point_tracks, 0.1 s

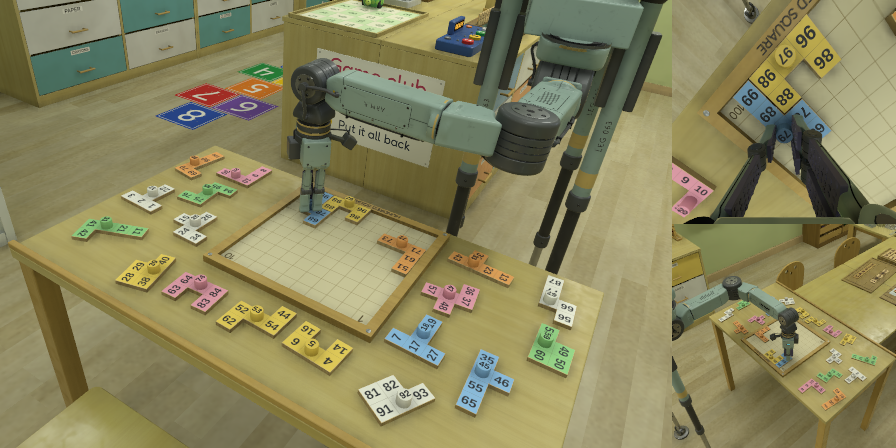R -54 -50 1079, -8 82 56, 24 56 -79, 18. Base. Camera 603, 8 -82 -56
0: (311.5, 144.5, 1.011)
1: (306.5, 193.3, 1.094)
2: (310.4, 203.3, 1.064)
base: (0.000, 0.000, 0.000)

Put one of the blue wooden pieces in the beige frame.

0: (311.4, 144.6, 1.011)
1: (305.4, 190.7, 1.102)
2: (311.5, 206.2, 1.055)
